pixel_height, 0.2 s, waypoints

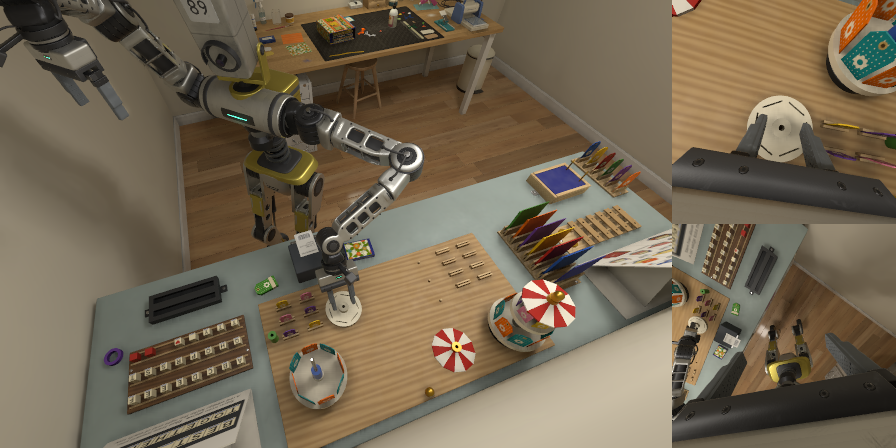R -493 356 556, 0 100 0, -90 0 44, 110. L 3 851 319, 17 87 -47, -94 0 -33, 46. Base. Camera 921, -2 82 58, 100 2 0

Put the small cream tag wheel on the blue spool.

R099104565 L343302065
